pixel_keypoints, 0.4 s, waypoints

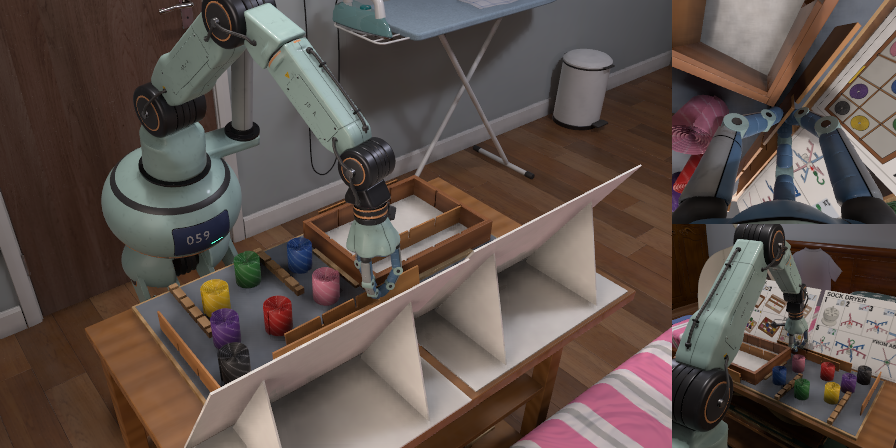R 76 121 1260, 10 88 46, 59 32 -74, 0, tips 0 -10 146, 5 4 145, -5 4 146. Base. Camera 869, -1 -83 -56

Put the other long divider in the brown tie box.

R540451486534531498554548477t500527481i469481470m531481470
